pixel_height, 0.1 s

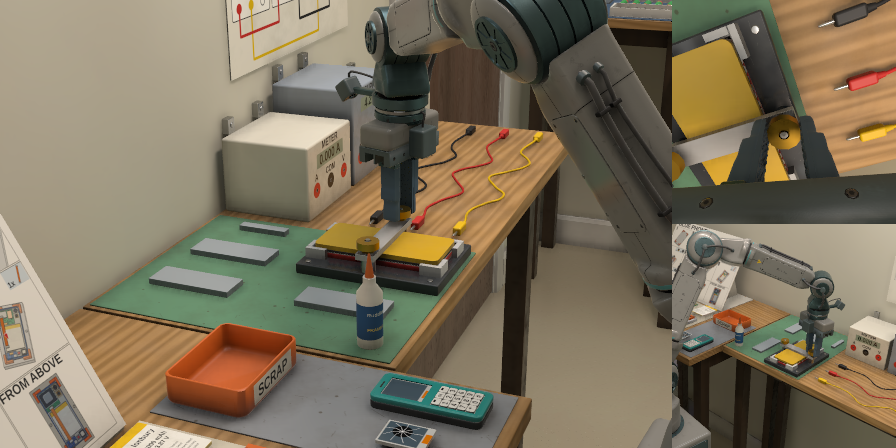R 71 482 1252, 0 100 0, 61 0 79, 25. Base. Camera 539, -1 37 93, 100 2 0

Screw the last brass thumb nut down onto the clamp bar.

R399207056500476500512
